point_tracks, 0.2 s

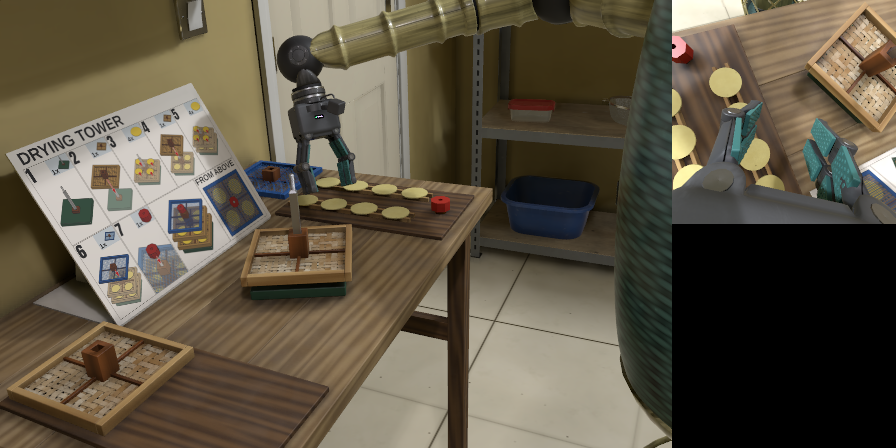R -14 -80 1277, 22 97 4, -90 22 -36, 66. Camera 560, -7 -90 -43
0: (312.8, 117.2, 1.271)
1: (348.0, 175.7, 1.292)
2: (306.2, 185.0, 1.261)

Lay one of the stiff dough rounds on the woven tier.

0: (318.5, 120.3, 1.299)
1: (353.4, 175.7, 1.333)
2: (315.7, 187.2, 1.294)
